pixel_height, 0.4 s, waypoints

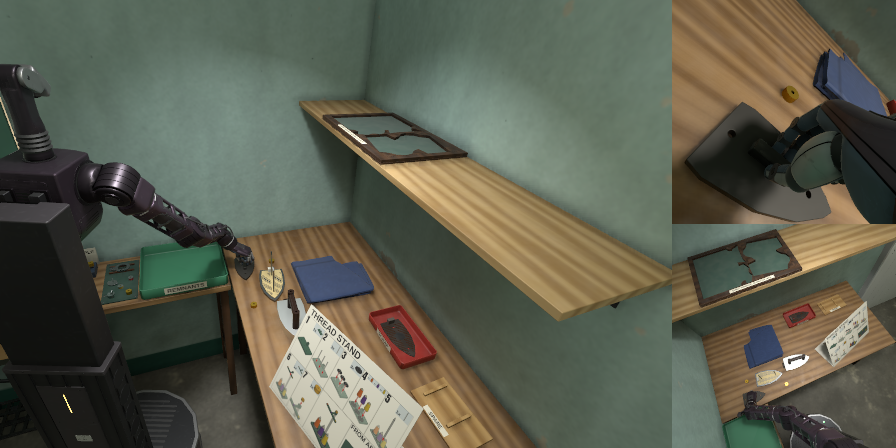R -324 1023 1319, 0 100 0, 97 0 25, 9, tips 14 30 105, 19 51 104, 3 52 103, -8 34 56, -18 33 50. Base. Camera 1048, 4 51 86, 100 -8 0

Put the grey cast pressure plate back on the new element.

R243261029500500500491t501521492i499490497m501492496r500500499l500500500 B500500500
